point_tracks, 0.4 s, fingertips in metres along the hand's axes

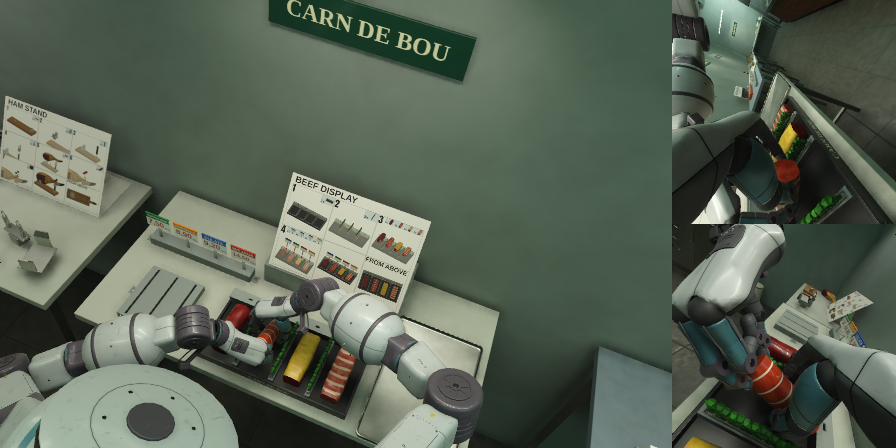R -190 311 1601, -15 72 68, -93 -34 16, 41, tips 22 24 153, 30 86 155, 5 85 155. L -210 337 1531, 13 15 98, -92 -34 18, 20, tips 21 -29 153, 23 -84 155, 9 -55 80. Base. Camera 1492, 11 -66 -75
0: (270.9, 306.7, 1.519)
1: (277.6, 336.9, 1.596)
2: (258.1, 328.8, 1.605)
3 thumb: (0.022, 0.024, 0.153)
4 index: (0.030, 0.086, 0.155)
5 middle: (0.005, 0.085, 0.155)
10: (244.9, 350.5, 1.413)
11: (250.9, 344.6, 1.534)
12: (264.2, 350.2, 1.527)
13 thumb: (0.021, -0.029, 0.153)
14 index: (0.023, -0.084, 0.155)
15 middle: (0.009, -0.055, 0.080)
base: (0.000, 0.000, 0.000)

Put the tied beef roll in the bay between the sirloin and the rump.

0: (270.7, 304.7, 1.513)
1: (279.8, 336.1, 1.588)
2: (255.7, 326.1, 1.600)
3 thumb: (0.022, 0.017, 0.153)
4 index: (0.030, 0.096, 0.155)
5 middle: (0.005, 0.096, 0.155)
10: (239.3, 367.6, 1.421)
11: (250.8, 354.1, 1.541)
12: (259.1, 357.6, 1.537)
13 thumb: (0.022, -0.040, 0.151)
14 index: (0.024, -0.074, 0.152)
15 middle: (0.009, -0.056, 0.079)
